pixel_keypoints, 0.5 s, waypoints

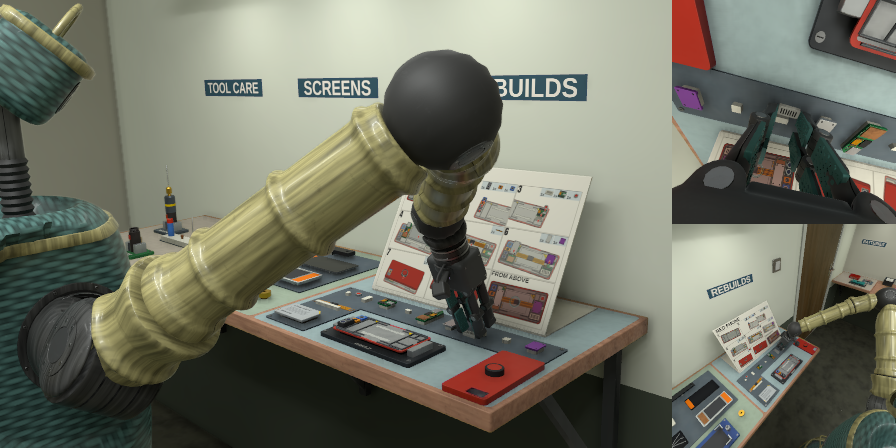R 247 170 1275, 35 82 46, -65 -14 75, 26. Camera 494, -4 -97 -23

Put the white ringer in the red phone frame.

R615539493643624495624617492
